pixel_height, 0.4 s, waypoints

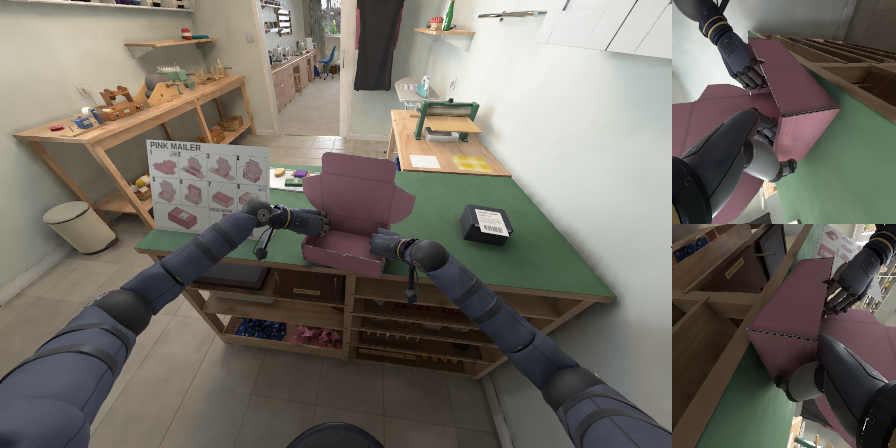R 153 523 470, 27 68 68, -94 4 33, 4, tips 16 38 123, 21 56 124, 4 57 124, -13 57 121, -27 57 109. L -68 497 528, 13 70 71, -97 -5 23, 27, tips 14 -26 125, 21 -68 125, 4 -68 125, -12 -69 121, -27 -70 109. Base. Head 2 42. Camera 549, 0 67 74, 100 0 0

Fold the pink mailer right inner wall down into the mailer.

R384244027501501500496t504531483i499486494m501491496r501496498l500499500 L310221098485494502504t500502500i500499500m500499500r500499500l500498500 B500500500 E499500
